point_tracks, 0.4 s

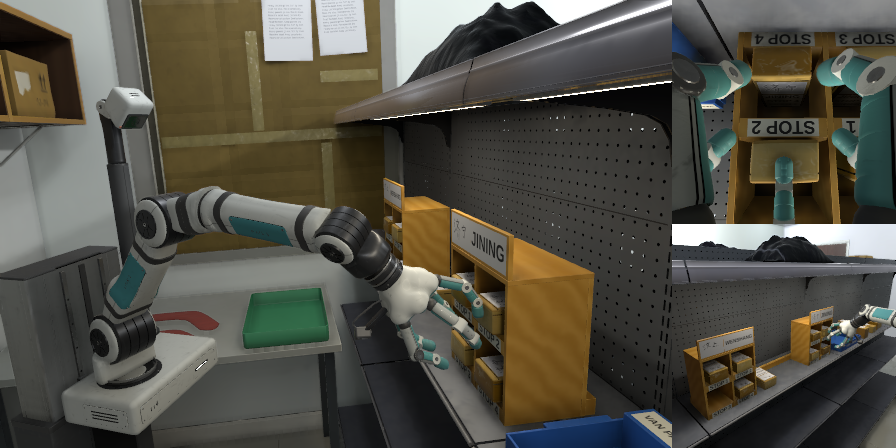R 193 182 746, 72 65 22, 48 -71 52, 89, tips 0 -52 146, 50 -16 147, 32 43 146, -31 42 147, -51 -16 147. Base. Camera 479, -6 -98 -21
0: (401.8, 287.9, 0.720)
1: (440.0, 361.8, 0.718)
2: (463.1, 306.5, 0.774)
3: (0.000, -0.052, 0.146)
4: (0.050, -0.016, 0.147)
5: (0.032, 0.043, 0.146)
6: (-0.031, 0.042, 0.147)
7: (-0.051, -0.016, 0.147)
base: (0.000, 0.000, 0.000)

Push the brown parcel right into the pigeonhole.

0: (402.7, 287.2, 0.721)
1: (441.0, 361.0, 0.719)
2: (464.0, 305.6, 0.776)
5: (0.031, 0.043, 0.146)
6: (-0.031, 0.043, 0.147)
7: (-0.050, -0.016, 0.147)
